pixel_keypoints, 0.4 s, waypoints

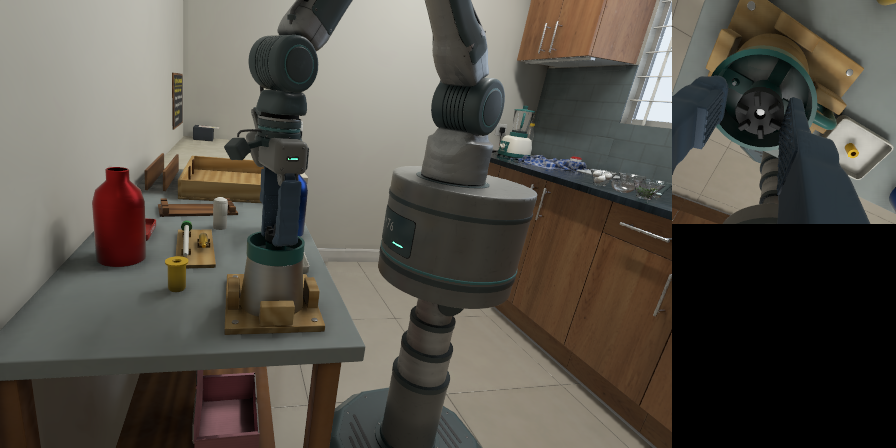R -101 8 645, -11 94 31, -47 -33 82, 45. Base. Camera 1171, 12 -94 -31

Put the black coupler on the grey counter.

R449395508439515502448496514 B500500500
